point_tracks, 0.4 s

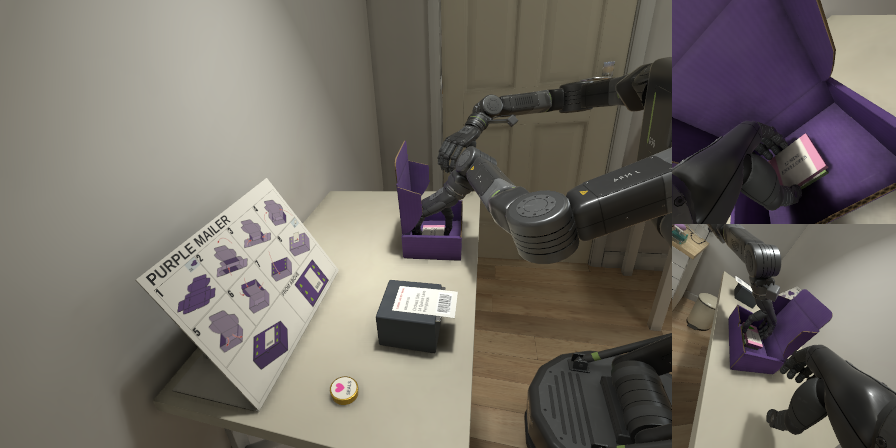R 377 -170 1182, -17 94 29, -76 7 -65, 55, tips 14 12 125, 21 82 126, 4 82 126, -12 82 121, -27 84 109. L 264 23 1035, 14 88 45, 95 1 -32, 55, tips 15 -12 125, 22 -82 126, 3 -82 126, -13 -80 122, -27 -78 109. Base. Camera 1382, -14 -88 -45
0: (466.4, 129.4, 1.147)
1: (462.7, 168.8, 1.206)
2: (449.3, 168.2, 1.158)
3: (0.014, 0.012, 0.125)
4: (0.021, 0.082, 0.126)
5: (0.004, 0.082, 0.126)
6: (-0.012, 0.082, 0.121)
7: (-0.027, 0.084, 0.109)
10: (430.8, 191.1, 0.980)
11: (446.3, 231.9, 1.023)
12: (418.0, 231.3, 1.047)
13: (0.015, -0.012, 0.125)
14: (0.022, -0.082, 0.126)
15: (0.003, -0.082, 0.126)
16: (-0.013, -0.080, 0.122)
17: (-0.027, -0.078, 0.109)
base: (0.000, 0.000, 0.000)

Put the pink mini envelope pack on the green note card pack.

0: (466.5, 129.4, 1.147)
1: (462.8, 168.8, 1.206)
2: (449.4, 168.2, 1.157)
3: (0.015, 0.011, 0.125)
10: (430.9, 191.2, 0.981)
11: (447.2, 232.0, 1.022)
12: (417.4, 231.4, 1.047)
13: (0.015, -0.011, 0.124)
14: (0.022, -0.085, 0.126)
15: (0.003, -0.084, 0.126)
16: (-0.013, -0.083, 0.121)
17: (-0.027, -0.081, 0.109)
